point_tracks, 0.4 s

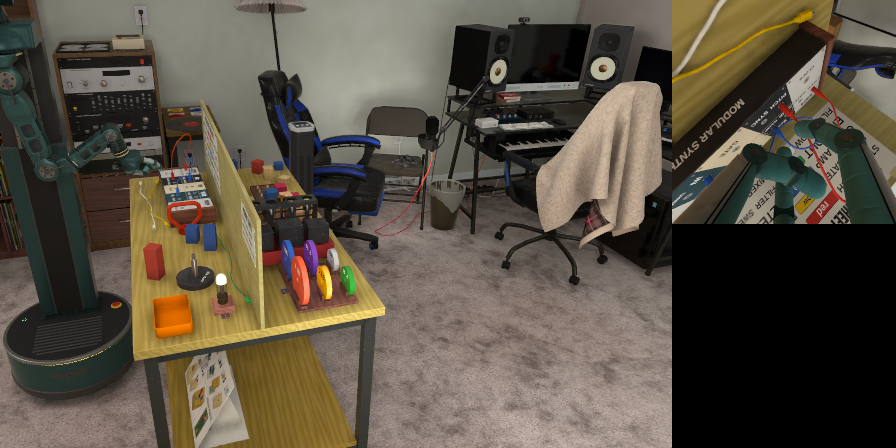R -743 -222 2297, 58 24 78, 35 -94 3, 32, tips 0 29 106, 19 11 153, -19 11 152. Base. Camera 1792, 3 -89 -45
0: (128.6, 159.4, 2.203)
1: (151.6, 174.9, 2.296)
2: (156.2, 163.1, 2.298)
3: (0.000, 0.029, 0.106)
4: (0.019, 0.011, 0.153)
5: (-0.019, 0.011, 0.152)
base: (0.000, 0.000, 0.000)

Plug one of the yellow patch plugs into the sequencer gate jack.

0: (119.2, 160.0, 2.177)
1: (142.9, 175.7, 2.270)
2: (147.4, 163.8, 2.271)
3: (0.000, 0.030, 0.106)
5: (-0.018, 0.011, 0.152)
